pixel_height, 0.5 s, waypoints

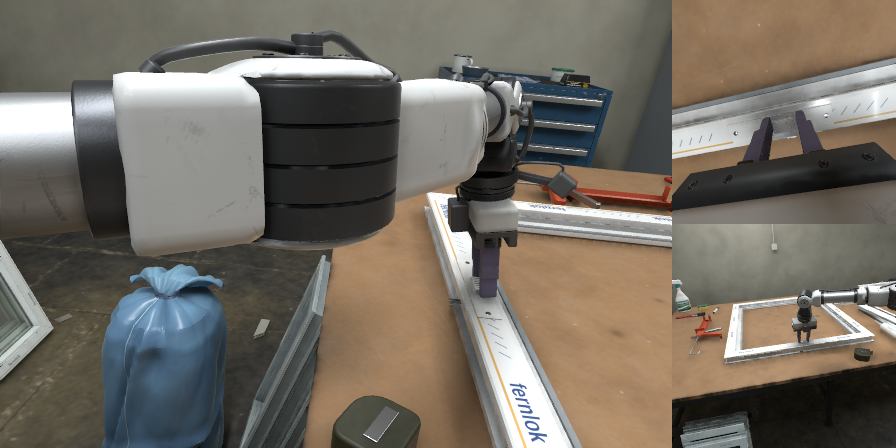R 221 300 545, 18 98 -1, -6 0 -100, 33. Camera 359, 3 40 92, 100 -8 0

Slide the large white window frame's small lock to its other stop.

R484280060500498501514
